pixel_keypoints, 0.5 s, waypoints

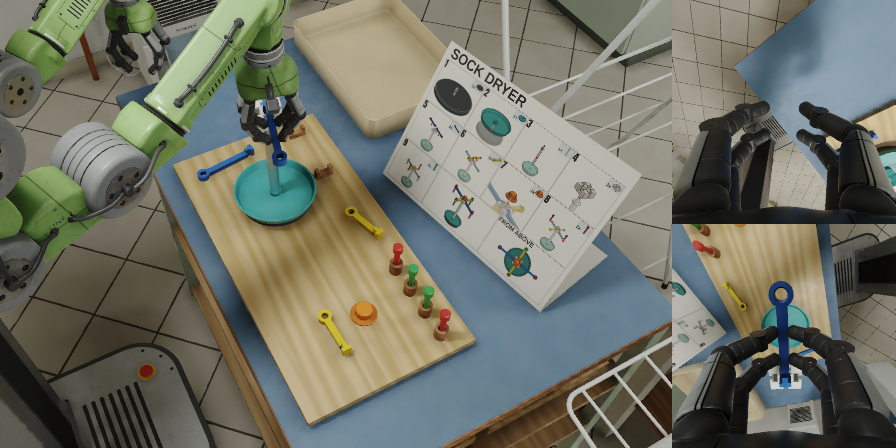R -102 -154 1154, 1 60 80, -98 18 -12, 7, tips 18 -12 146, 18 11 146, -18 11 146, -18 -12 146. L -392 -330 1446, 0 61 80, 99 10 -7, 31, tips 19 24 147, 18 -24 147, -18 -24 147, -18 24 147. Base. Camera 1108, 0 -60 -80

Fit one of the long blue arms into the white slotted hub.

R431283510443364509431367509t500508497i500488495m500487495r500513495 L294182500319258500297255500t500499500i500500500m500500501r500500501 B500500500
